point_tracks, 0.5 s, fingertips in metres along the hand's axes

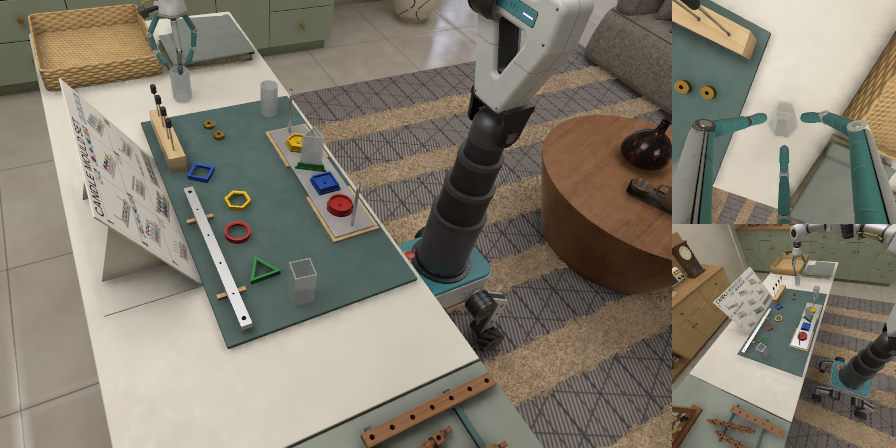R -439 -445 1416, -10 68 73, -37 -71 61, 59, tips 0 -36 199, 31 18 199, -31 18 199. Base. Camera 1664, 10 -68 -73
0: (171.2, 21.1, 1.329)
1: (179.4, 70.3, 1.392)
2: (174.4, 55.7, 1.440)
3 thumb: (0.000, -0.036, 0.199)
4 index: (0.031, 0.018, 0.199)
5 middle: (-0.031, 0.018, 0.199)
base: (0.000, 0.000, 0.000)

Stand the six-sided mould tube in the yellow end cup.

0: (172.6, 32.0, 1.349)
1: (178.6, 80.2, 1.410)
2: (177.7, 65.2, 1.461)
